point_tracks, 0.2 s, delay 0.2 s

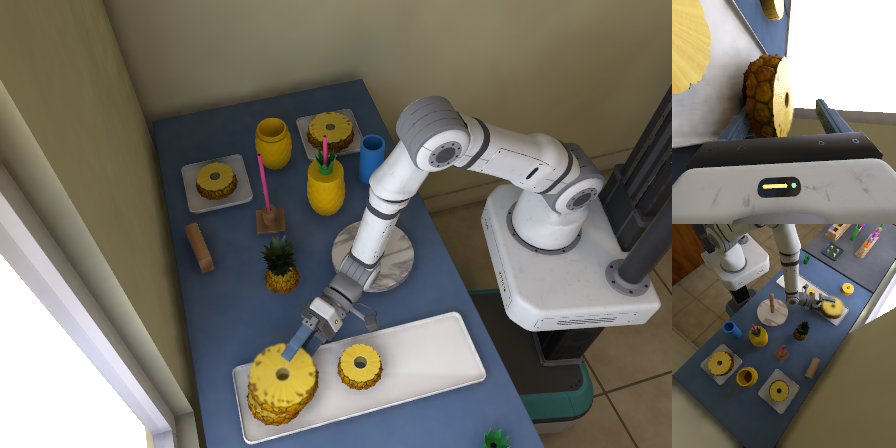R -82 265 1161, -59 77 -25, -15 -40 -90, 90. Camera 1162, 0 -59 -81
0: (329.6, 308.8, 1.190)
1: (299.2, 363.3, 1.210)
2: (287.3, 352.2, 1.111)

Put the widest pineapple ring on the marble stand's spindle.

0: (329.8, 308.7, 1.190)
1: (297.5, 361.4, 1.192)
2: (289.7, 354.2, 1.128)
